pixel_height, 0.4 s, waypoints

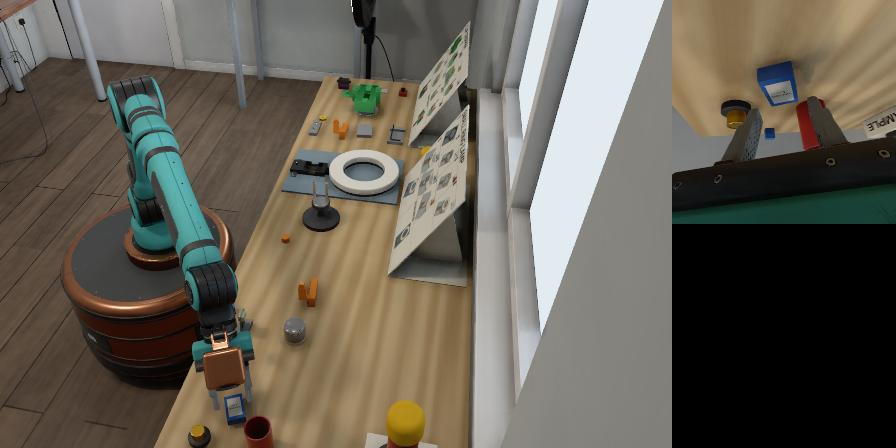R -203 982 621, 16 81 -56, 96 0 27, 52. Camera 1029, 0 65 76, 100 0 0

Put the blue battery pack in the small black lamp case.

R233404024500500500494
